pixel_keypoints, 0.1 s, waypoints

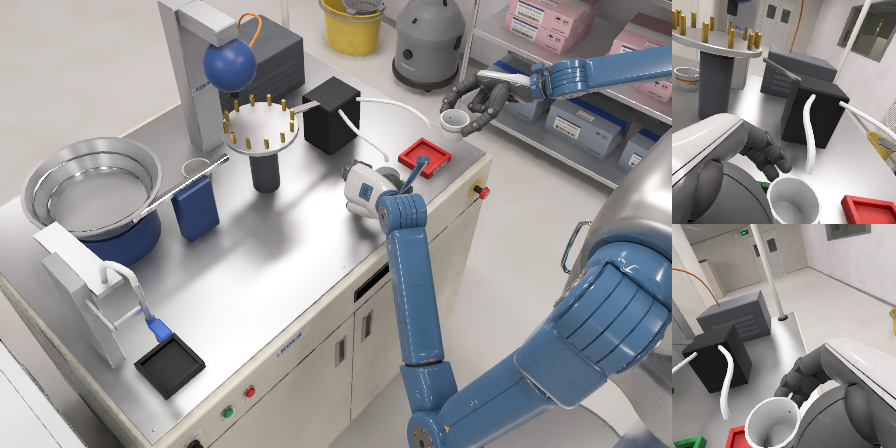R 310 -265 1575, -69 68 25, -45 -68 58, 62, tips 21 24 177, 33 109 178, 9 106 178, -14 61 80, -31 59 72. L 118 -107 1501, 36 -10 93, 88 36 -31, 82, tips 21 -15 177, 34 -118 178, 9 -118 178, -14 -57 94, -30 -56 84. Camera 1134, 0 -65 -76

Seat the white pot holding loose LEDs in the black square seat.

R642308503614370506599347501t501511499i499492499m500497498r500500500l501500501 L520439461559449462516425466t500506500i500495500m500495500r500500499l501500499
